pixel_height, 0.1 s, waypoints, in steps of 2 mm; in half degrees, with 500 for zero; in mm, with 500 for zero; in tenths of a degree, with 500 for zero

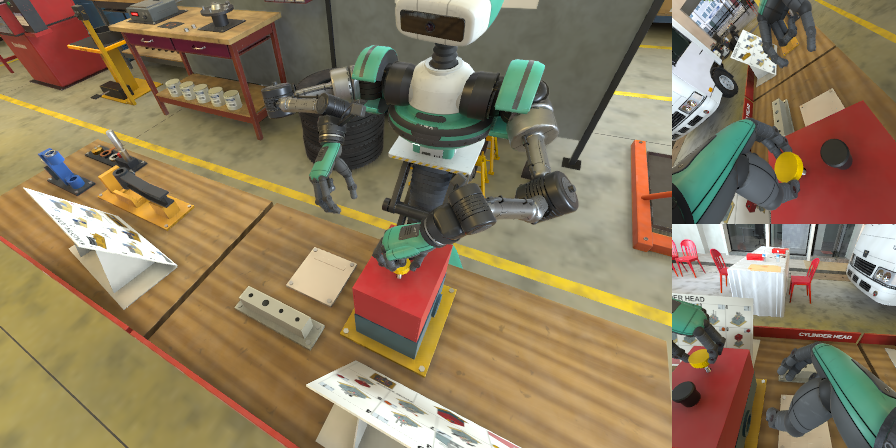R -32 528 563, 38 84 -38, -70 0 -71, 46, tips 15 16 124, 24 77 125, 6 77 125, -10 40 66, -21 39 59. L 82 571 405, 0 100 -1, 95 -1 -30, 33, tips 15 -22 124, 24 -70 125, 7 -70 125, -10 -43 56, -22 -42 50. Base. Camera 1647, -7 73 68, 100 10 0

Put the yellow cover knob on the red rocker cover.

R343200559500500501501t500499500i500500500m500500500r500500500l500500500 L399266530497500500485t501483496i499508498m500507498r500501500l501501502 B500500499
